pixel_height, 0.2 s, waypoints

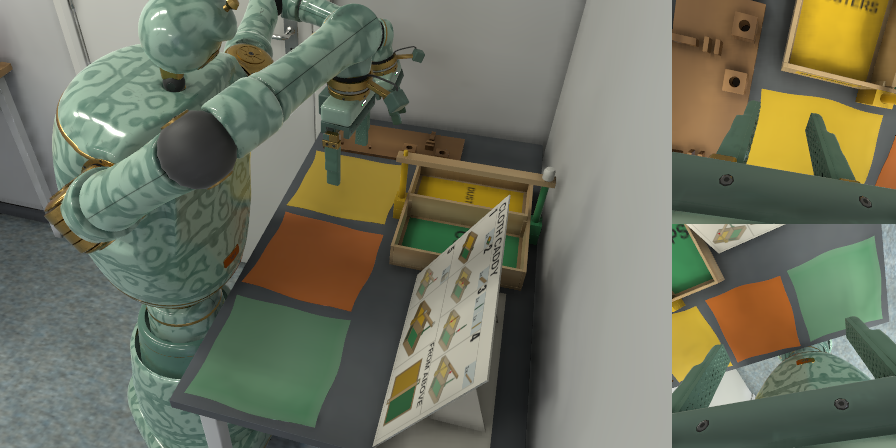R 20 573 813, 0 100 0, -39 0 -92, 110. L 156 792 1306, 33 94 -9, -28 0 -96, 44. Base. Camera 971, 0 66 75, 100 0 0

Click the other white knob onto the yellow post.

R347156398500500500500 L381112161501500503500 B500500500
